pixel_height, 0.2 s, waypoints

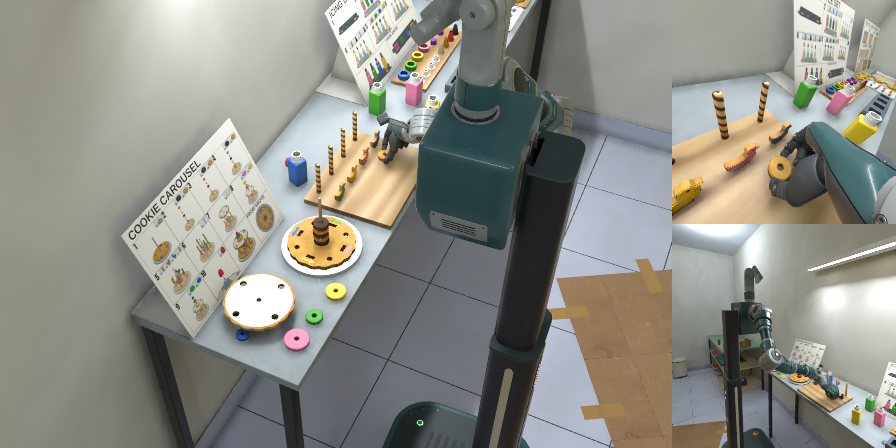R 99 1499 1715, -36 93 -1, -6 -1 100, 19, tips 15 23 124, 16 70 125, 7 44 73, -10 40 65, -21 39 59. Base. Camera 1530, -2 72 70, 100 2 0

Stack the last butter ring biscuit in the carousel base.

R384150045500500500484t501518496i502483496m500500496r500500496l501501496 B500500500
